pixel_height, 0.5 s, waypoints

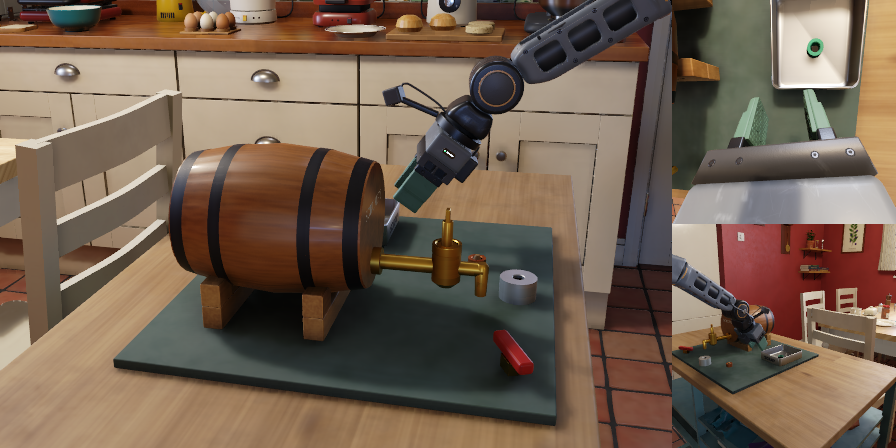R 99 346 1027, -59 81 5, 10 1 99, 46. Camera 438, 0 36 93, 100 1 0

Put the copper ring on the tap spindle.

R490218079500486496500
